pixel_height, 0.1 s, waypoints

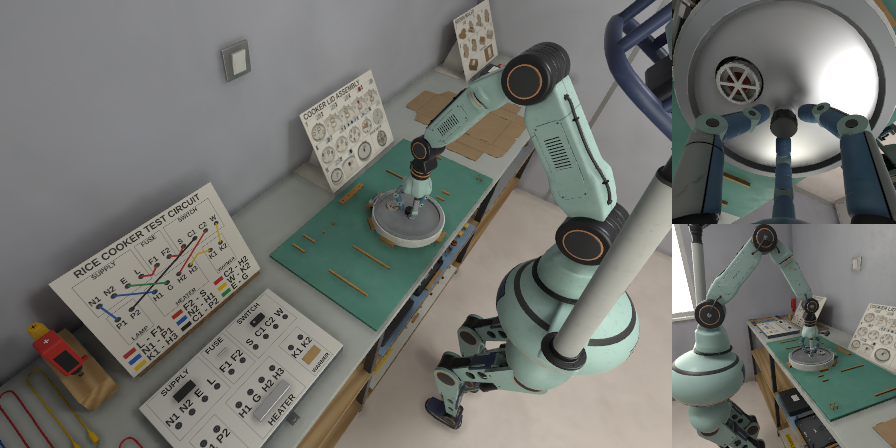R 276 903 888, -3 100 -2, 87 2 -50, 36, tips 0 -26 147, 22 13 147, -22 12 147. Base. Camera 967, 3 74 67, 100 -4 0

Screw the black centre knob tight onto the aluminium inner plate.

R409209064500488500501t500501500i500499500m499500500 B500500500
